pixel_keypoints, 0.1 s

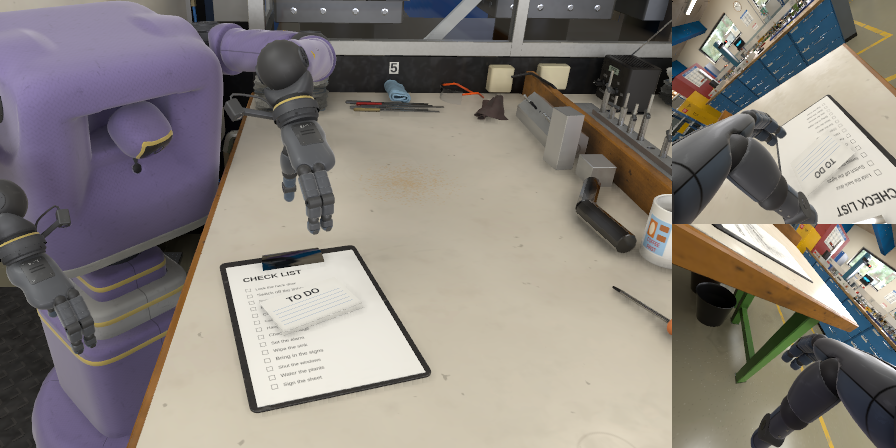R -403 152 861, -2 87 50, 72 36 -59, 83, tips 17 -11 104, 26 92 107, 7 92 107. L -45 -23 804, 0 89 46, -46 -41 79, 83, tips 17 11 104, 26 -92 107, 7 -92 107. Camera 1361, 1 -87 -49

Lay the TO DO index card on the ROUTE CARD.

done
